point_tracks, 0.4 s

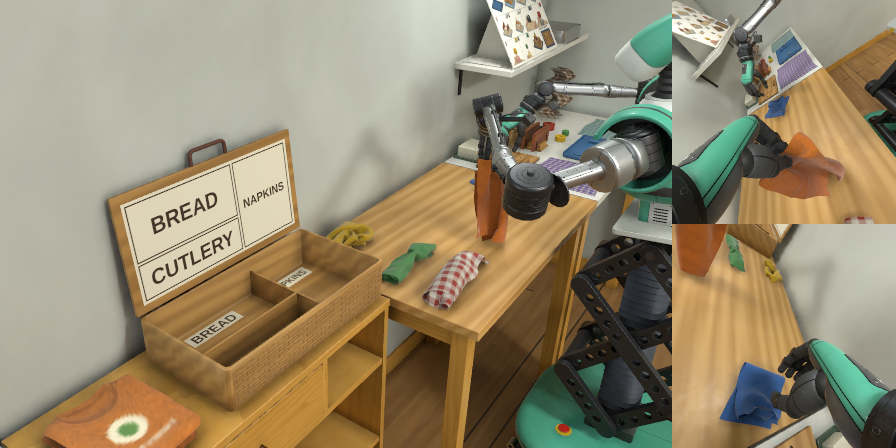R 570 -248 2119, -2 88 47, -97 10 -24, 30, tips 15 24 124, 21 69 126, 4 69 125, -12 70 122, -27 72 109. L 437 -161 1749, 1 88 47, -45 42 -79, 0, tips 13 -42 125, 20 -54 127, 4 -52 126, -13 -47 122, -28 -49 109. Base. Camera 1712, 0 -89 -46
0: (512.7, 113.2, 2.063)
1: (514.0, 147.6, 2.125)
2: (500.4, 148.8, 2.113)
3: (0.015, 0.024, 0.124)
4: (0.021, 0.069, 0.126)
5: (0.004, 0.069, 0.125)
6: (-0.012, 0.070, 0.122)
7: (-0.027, 0.072, 0.109)
10: (499.9, 122.0, 1.693)
11: (494.1, 165.4, 1.741)
12: (495.9, 162.9, 1.756)
13: (0.013, -0.042, 0.125)
14: (0.020, -0.054, 0.127)
15: (0.004, -0.052, 0.126)
16: (-0.013, -0.047, 0.122)
17: (-0.028, -0.049, 0.109)
base: (0.000, 0.000, 0.000)

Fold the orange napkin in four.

0: (514.5, 113.5, 2.065)
1: (515.8, 147.8, 2.128)
2: (502.3, 149.1, 2.115)
3: (0.015, 0.023, 0.124)
4: (0.021, 0.070, 0.126)
6: (-0.012, 0.069, 0.121)
10: (502.5, 122.8, 1.689)
11: (496.5, 166.3, 1.737)
12: (498.7, 163.7, 1.753)
13: (0.019, -0.073, 0.111)
14: (0.019, -0.035, 0.119)
15: (0.005, -0.042, 0.121)
